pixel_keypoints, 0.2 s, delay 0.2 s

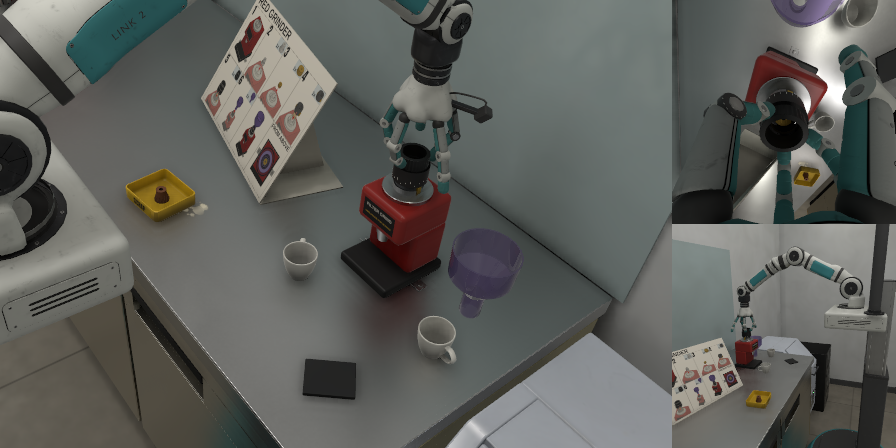R 135 -120 1239, -9 75 66, -99 1 -15, 48, tips 0 -30 146, 89 -29 145, 19 26 146, -19 27 146, -89 -29 145. Base. Camera 975, 9 -75 -66

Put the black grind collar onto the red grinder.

R589308504591398503562398505t500527486i500500500m485480489r516479488l500500500 B500500500
